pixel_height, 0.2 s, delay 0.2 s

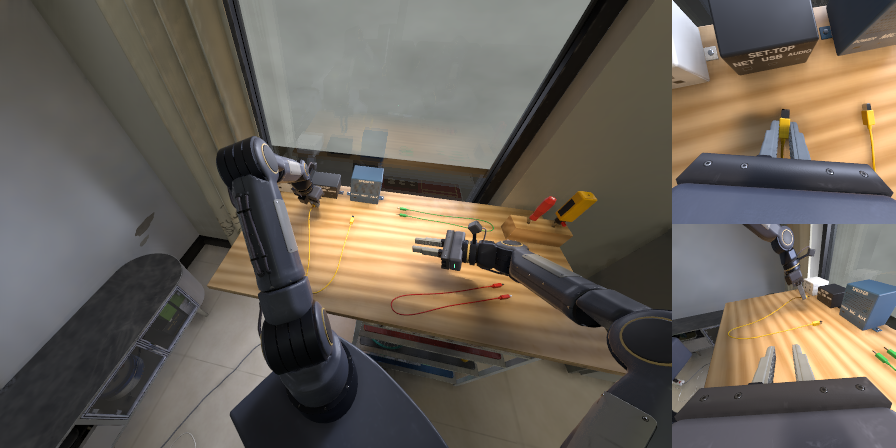R 250 553 409, -84 34 43, 45 0 89, 24. L -89 643 692, 20 93 31, 87 -3 -49, 14. Base. Camera 702, 0 75 67, 100 0 0

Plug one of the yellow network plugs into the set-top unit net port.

R417244149499500500500 L310198037509466500486 B500500500
